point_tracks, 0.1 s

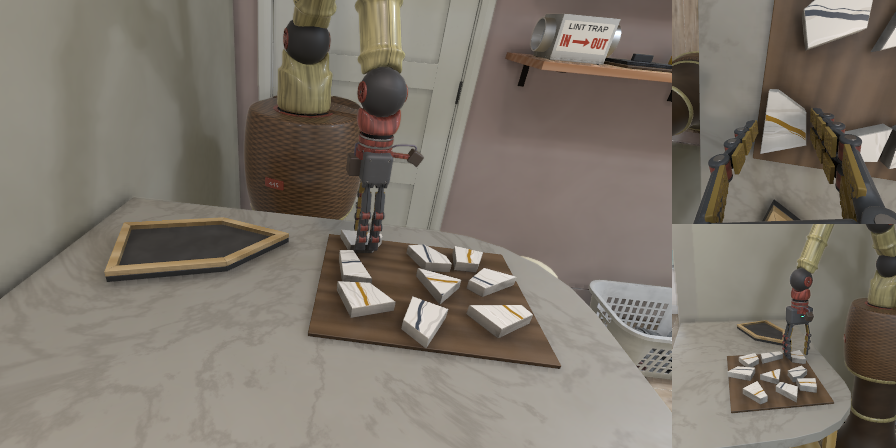R 56 16 795, -9 87 48, 13 49 -86, 68. Base. Camera 432, 9 -87 -48
0: (369.6, 176.5, 0.737)
1: (358.0, 220.3, 0.833)
2: (366.4, 241.8, 0.757)
base: (0.000, 0.000, 0.000)

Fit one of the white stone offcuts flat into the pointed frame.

0: (369.6, 177.4, 0.739)
1: (358.0, 221.1, 0.834)
2: (366.4, 242.6, 0.758)
